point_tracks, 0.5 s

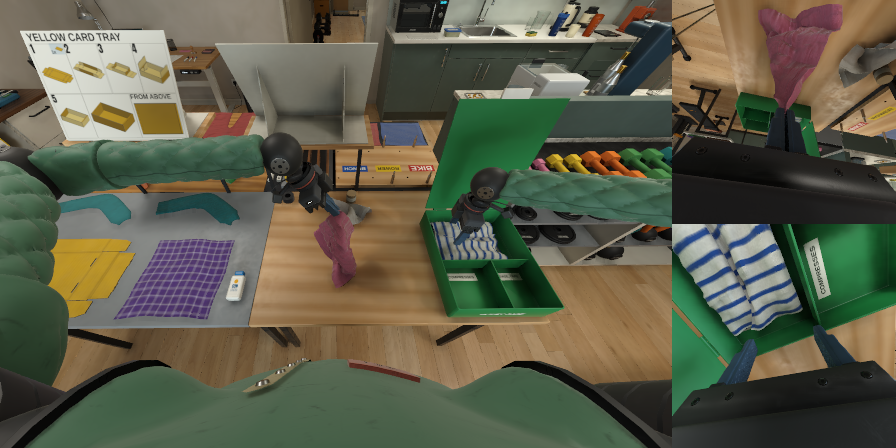R 403 23 752, 0 61 79, -18 78 -60, 79. L -4 -37 612, 53 52 67, 0 -79 61, 2. Base. Head 0 52. Camera 763, 0 -61 -79
0: (472.4, 205.9, 0.657)
1: (452.9, 218.5, 0.782)
2: (457.2, 242.1, 0.722)
10: (306.6, 180.9, 0.532)
11: (333.5, 206.3, 0.619)
12: (333.5, 212.4, 0.605)
base: (0.000, 0.000, 0.000)
head: (0.002, 0.906)

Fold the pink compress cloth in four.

0: (472.3, 205.9, 0.657)
1: (452.9, 218.5, 0.782)
2: (457.2, 242.1, 0.722)
10: (306.6, 180.9, 0.532)
11: (333.6, 206.0, 0.620)
12: (333.5, 212.6, 0.605)
head: (0.000, 0.905)
